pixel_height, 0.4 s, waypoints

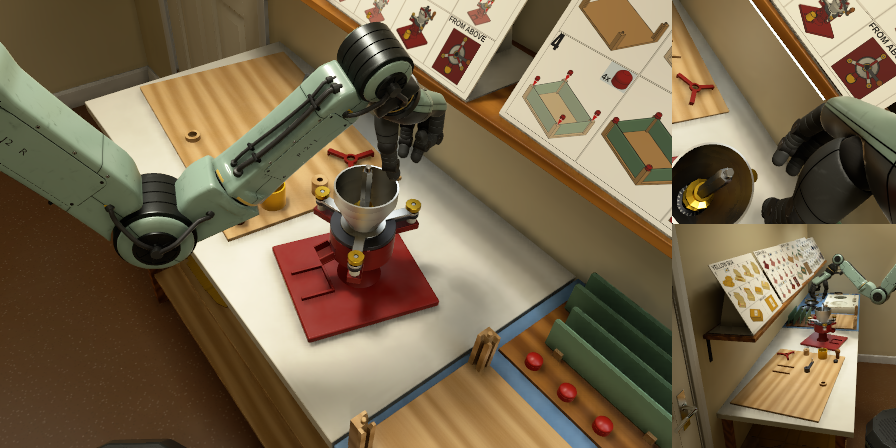R 122 581 714, 8 100 -3, 52 -1 86, 36, tips 19 28 148, 31 84 150, 8 84 149, -13 48 80. Base. Camera 885, 2 71 70, 100 -3 0

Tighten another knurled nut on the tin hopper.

R388163317502534504500t500500500i500500500m500499500r500500500 B500500500
